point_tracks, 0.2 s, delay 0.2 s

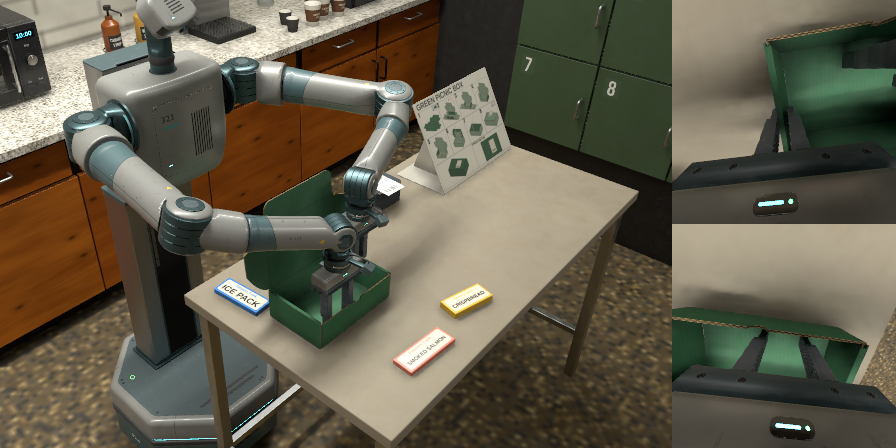R 2 231 1661, -1 82 57, -68 42 -61, 57. L 54 116 1782, -2 83 56, -67 40 -62, 15. Base. Camera 1155, 1 -82 -57
0: (336.3, 279.7, 1.593)
1: (346.3, 309.8, 1.685)
2: (325.0, 325.6, 1.638)
10: (357.2, 229.6, 1.715)
11: (351.2, 270.2, 1.771)
12: (360.1, 264.2, 1.793)
base: (0.000, 0.000, 0.000)

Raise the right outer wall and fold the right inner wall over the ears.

0: (335.6, 282.6, 1.597)
1: (345.7, 312.7, 1.688)
2: (324.4, 328.4, 1.641)
10: (358.3, 230.0, 1.717)
11: (353.8, 269.2, 1.778)
12: (359.8, 265.0, 1.793)
